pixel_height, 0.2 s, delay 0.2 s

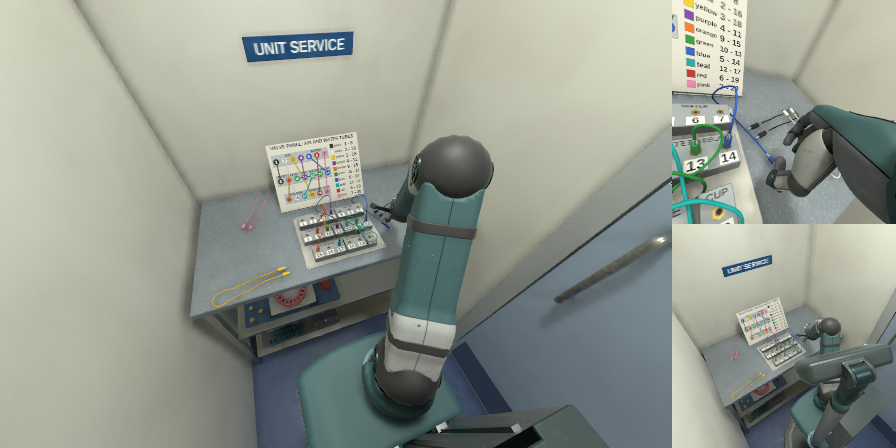R 203 645 635, -21 96 21, 50 -8 86, 12, tips 17 28 106, 17 66 108, 6 44 75. Base. Head -19 47. Camera 740, 0 73 68, 100 0 0

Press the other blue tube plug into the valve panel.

R388228035501524518501t500499501i500500500m500500500 B500500500
